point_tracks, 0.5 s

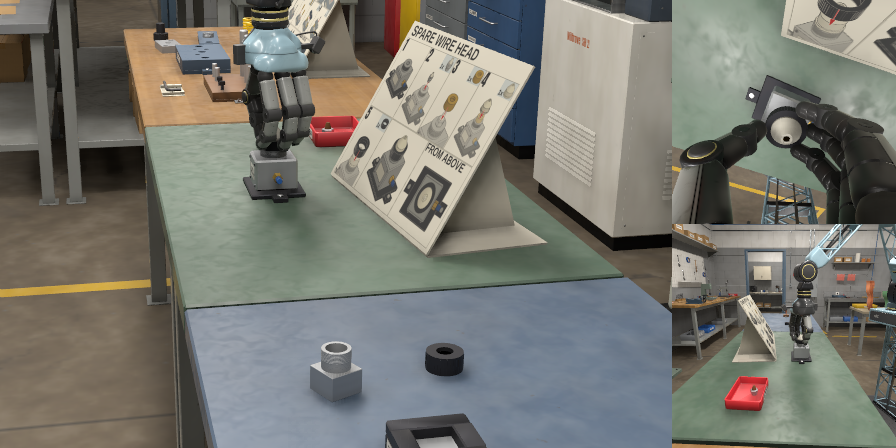R -106 -151 1851, 0 94 33, 53 28 -80, 48, tips 0 -34 175, 30 23 176, 0 38 178, -30 20 175. Camera 1436, 1 -95 -32
0: (269.8, 59.7, 1.811)
1: (261.1, 127.3, 1.878)
2: (281.3, 136.2, 1.824)
3: (0.000, -0.034, 0.175)
4: (0.030, 0.023, 0.176)
5: (0.000, 0.038, 0.178)
6: (-0.030, 0.020, 0.175)

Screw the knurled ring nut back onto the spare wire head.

0: (271.9, 59.7, 1.813)
1: (279.9, 128.0, 1.875)
2: (265.6, 135.5, 1.829)
3: (0.000, -0.007, 0.165)
4: (0.030, 0.012, 0.172)
5: (0.000, 0.009, 0.171)
6: (-0.030, 0.016, 0.173)
